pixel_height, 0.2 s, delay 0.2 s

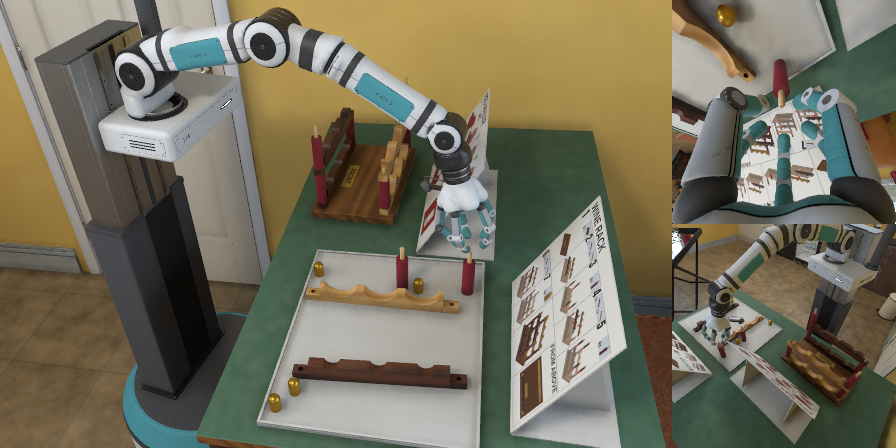R 236 881 1103, 21 96 -17, 96 -24 -17, 46, tips 0 -31 146, 29 -10 147, 18 25 147, -18 25 147, -29 -10 146. Base. Camera 1043, -4 60 80, 100 7 0

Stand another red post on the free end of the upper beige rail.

R470242150500500500501t500499500i500500500m500501499r500500500l499500500 B500500500
